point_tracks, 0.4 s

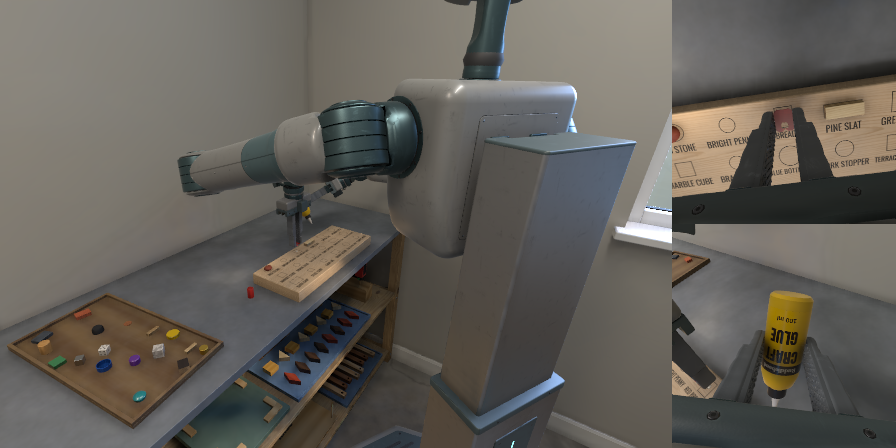R -132 -76 1304, -86 51 2, -6 -13 99, 42. L -143 60 1200, -2 92 40, 53 -33 78, 20. Base. Camera 614, 2 -92 -40
0: (327.6, 187.0, 1.301)
1: (300.1, 203.7, 1.273)
2: (300.8, 202.5, 1.334)
10: (293.3, 208.3, 1.152)
11: (297.9, 238.1, 1.216)
12: (290.7, 242.4, 1.185)
base: (0.000, 0.000, 0.000)

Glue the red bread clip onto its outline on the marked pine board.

0: (327.6, 187.0, 1.301)
1: (300.1, 203.6, 1.275)
2: (300.7, 202.4, 1.332)
10: (295.5, 215.8, 1.160)
11: (299.4, 245.3, 1.222)
12: (292.7, 249.3, 1.192)
